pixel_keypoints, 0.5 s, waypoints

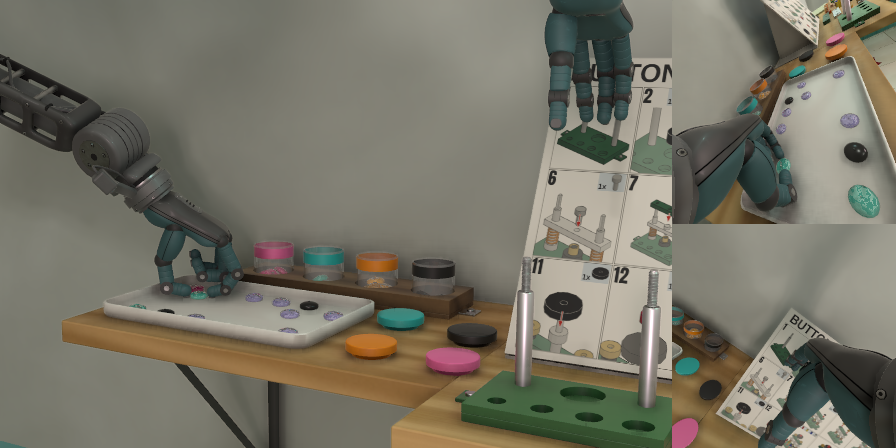R 228 -105 954, 0 98 17, 49 -15 86, 96, tips 15 -12 123, 21 106 124, 4 106 125, -13 107 122. L -169 95 1255, 0 99 17, -100 1 -6, 9, tips 17 -29 106, 18 -62 108, 7 -43 73, -10 -40 65. Camera 312, 0 -98 -17

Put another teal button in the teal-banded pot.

R743145500 L361424495356566495372566494t500497499i500504498m500500494r500500494
